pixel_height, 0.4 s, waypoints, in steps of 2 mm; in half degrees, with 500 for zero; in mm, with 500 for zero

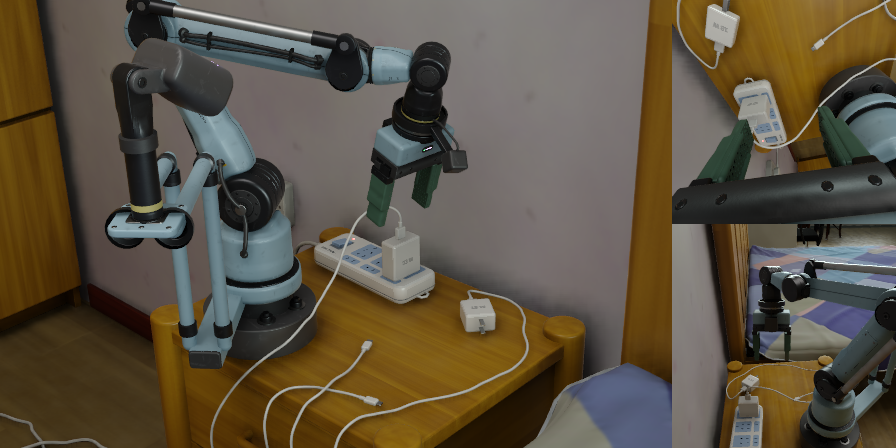R 59 618 1350, -18 96 22, -77 0 -64, 72. Camera 1284, -2 43 90, 100 4 0

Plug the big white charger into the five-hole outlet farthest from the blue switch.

R396205333499500500500
